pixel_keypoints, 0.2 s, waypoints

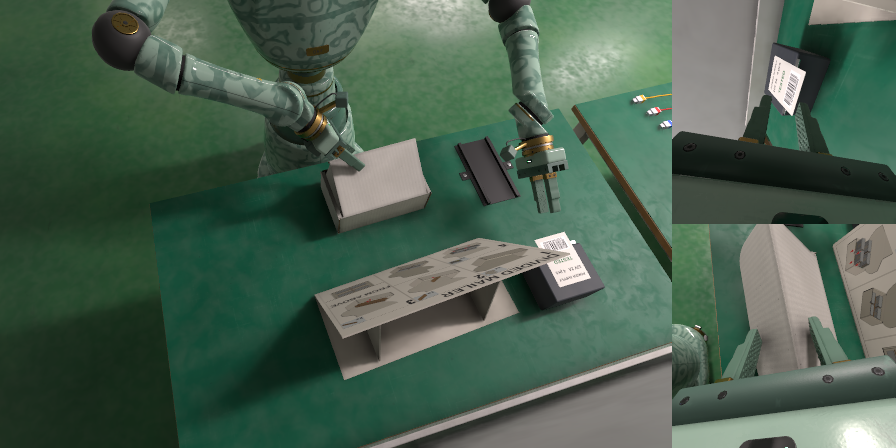R 39 -151 956, 67 40 62, 29 63 -72, 57. L 466 -37 928, 20 98 3, -15 0 99, 30. Base. Camera 1737, 3 -43 -90

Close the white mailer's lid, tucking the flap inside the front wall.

R479357498512388496522413501 L700393500 B500500500
